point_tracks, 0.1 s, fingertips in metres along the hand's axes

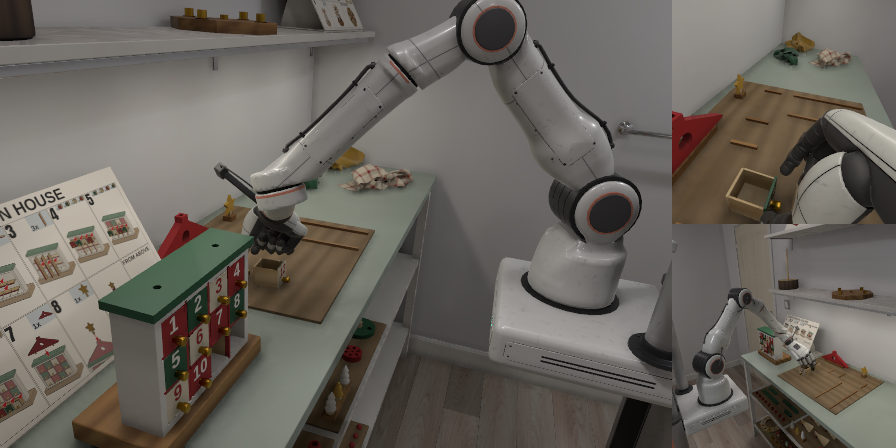R -192 66 1122, -49 73 48, 36 -34 87, 33, tips 21 29 177, 21 105 178, 9 61 105, -14 57 93, -30 55 85. Base. Camera 1427, 7 -92 -38
0: (270.8, 212.6, 1.064)
1: (240.8, 257.8, 1.099)
2: (253.1, 248.5, 1.145)
3 thumb: (0.021, 0.029, 0.177)
4 index: (0.021, 0.105, 0.178)
5 middle: (0.009, 0.061, 0.105)
6 ring: (-0.014, 0.057, 0.093)
7 little: (-0.030, 0.055, 0.085)
base: (0.000, 0.000, 0.000)

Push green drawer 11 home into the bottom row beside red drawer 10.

0: (267.3, 216.0, 1.070)
1: (237.6, 260.8, 1.105)
2: (250.2, 251.4, 1.151)
4 index: (0.021, 0.104, 0.178)
5 middle: (0.009, 0.062, 0.105)
7 little: (-0.029, 0.055, 0.085)
